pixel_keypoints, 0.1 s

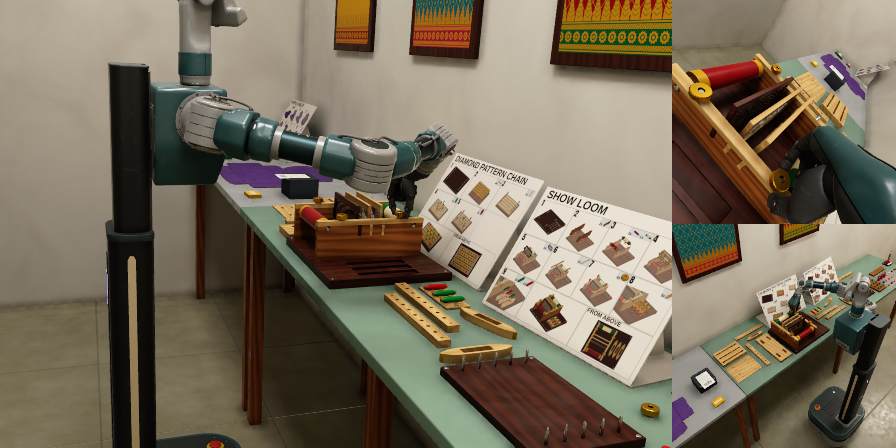R 166 -32 1787, -5 97 24, -57 -23 79, 18, tips 14 24 125, 16 70 125, 7 45 70, -10 41 63, -22 40 56. Base. Camera 1348, 5 -97 -25

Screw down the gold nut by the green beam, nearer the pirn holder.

R566411500567482502559477499t486504500i513496500m500500500r500500500l500500500 B500500500
